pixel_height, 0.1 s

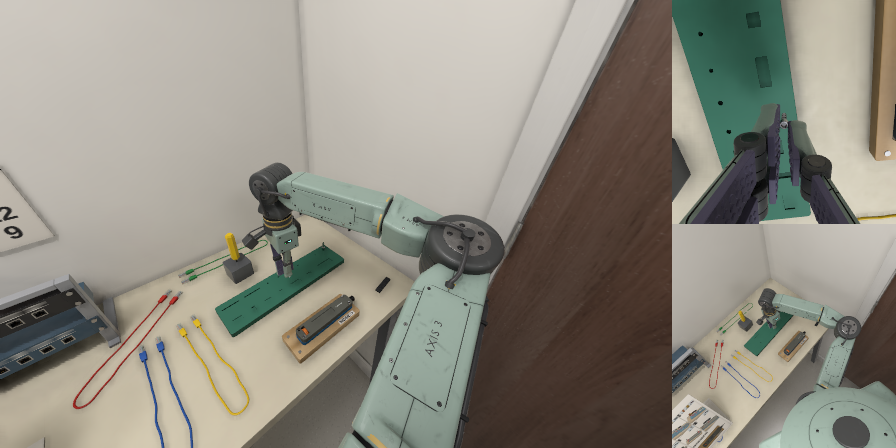R -130 462 465, 0 100 1, 57 1 -82, 5. Base. Camera 566, 0 57 82, 100 0 0

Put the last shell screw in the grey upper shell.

R288282110499512500495
